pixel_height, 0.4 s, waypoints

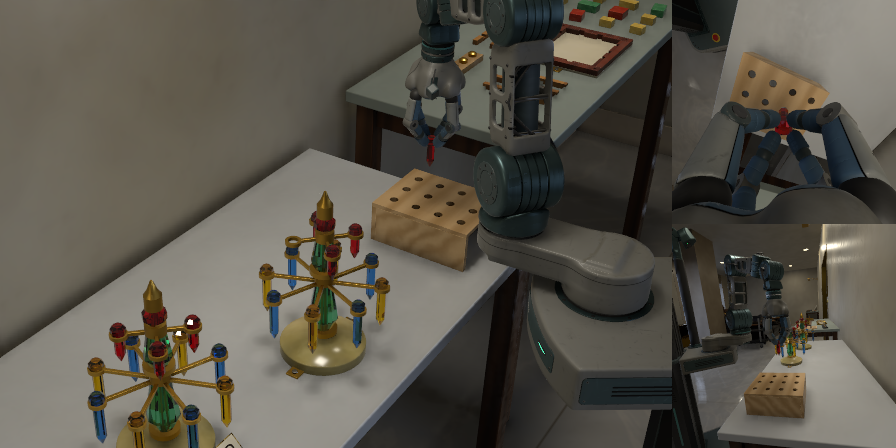R 197 894 1749, 0 100 1, -59 0 81, 18, tips 0 -19 157, 18 0 157, 0 18 157, -19 0 157. Base. Camera 1142, 1 53 85, 100 -2 0

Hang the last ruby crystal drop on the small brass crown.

R385130305499484501485t500505498i492500496m500492496r508500496 B500500500
